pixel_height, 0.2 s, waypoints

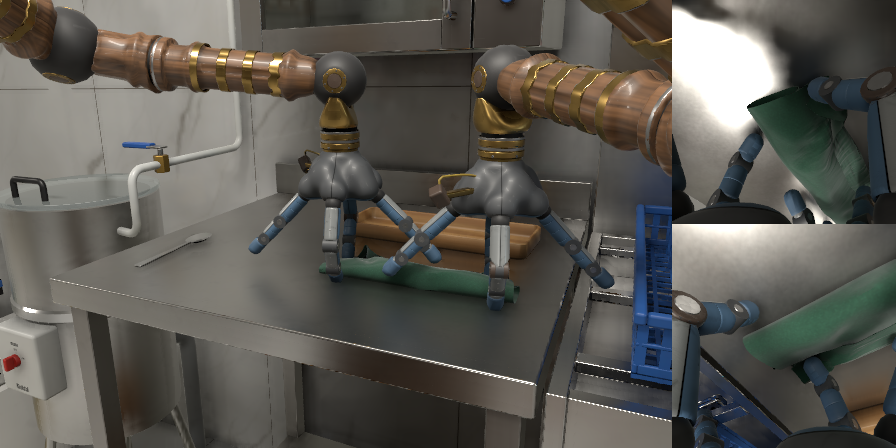R 214 303 747, 0 100 0, 21 0 98, 72, tips 0 -46 179, 146 0 157, 0 45 178, -145 0 159. L 3 303 863, 0 100 0, 21 0 98, 73, tips 0 45 178, 146 0 158, 0 -47 178, -145 0 158. Camera 321, -1 27 96, 100 3 0

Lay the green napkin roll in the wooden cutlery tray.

R492285016499500500494t500504500i500500500m500497501r498500499 L341261016500500500494t500497501i500500500m500504501r499500500
